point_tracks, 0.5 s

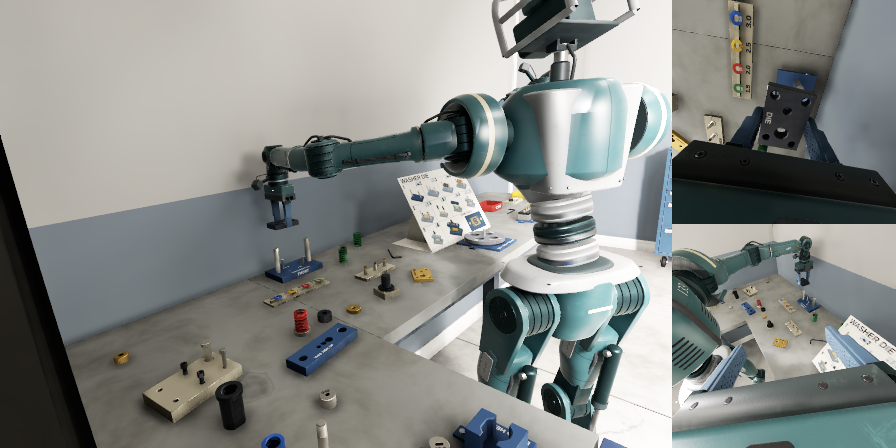R 521 -345 1172, -82 56 -12, -35 -31 88, 110. L -168 -6 1190, 9 97 24, -63 -13 77, 56. Base. Camera 461, -8 -97 -24
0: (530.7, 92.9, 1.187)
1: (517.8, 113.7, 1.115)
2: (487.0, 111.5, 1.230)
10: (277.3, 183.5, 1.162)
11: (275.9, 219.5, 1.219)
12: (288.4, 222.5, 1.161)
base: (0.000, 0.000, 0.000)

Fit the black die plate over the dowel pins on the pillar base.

0: (530.9, 92.8, 1.187)
1: (518.0, 113.7, 1.114)
2: (487.2, 111.5, 1.229)
10: (286.0, 202.9, 1.222)
11: (284.3, 236.7, 1.275)
12: (296.3, 239.7, 1.228)
